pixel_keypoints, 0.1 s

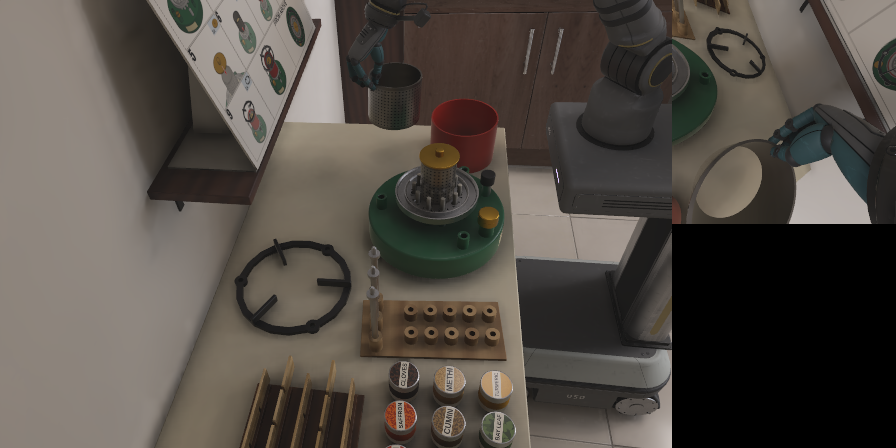R 69 -275 1048, 24 63 74, -90 43 -7, 0, tips 13 33 104, 23 41 105, 5 43 105. Base. Camera 775, -9 -69 -71

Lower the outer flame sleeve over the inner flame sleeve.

R527189425546275432536282432t505524488i494490495m499489494 B500500500
